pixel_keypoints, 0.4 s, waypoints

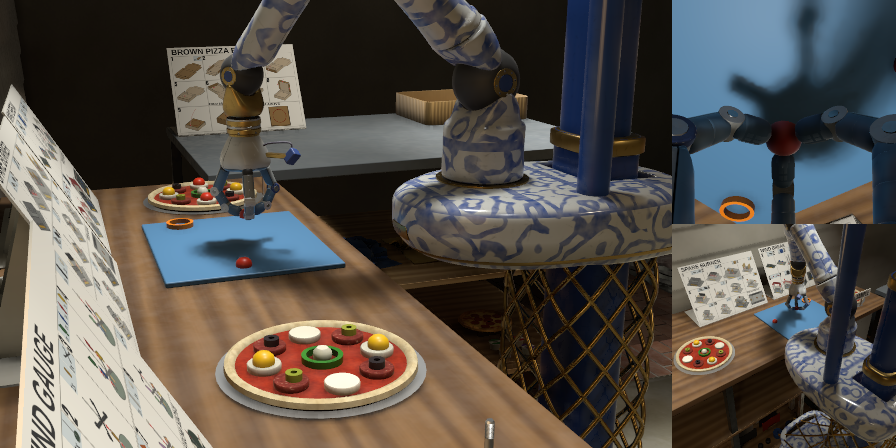R -158 -13 1502, 1 96 28, -75 19 -63, 22, tips 0 -19 131, 16 9 132, -17 9 132. Base. Camera 459, -1 -96 -27

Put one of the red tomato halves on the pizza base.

R426394394434501395423506397t500502499i495497497m505497497 B500500500
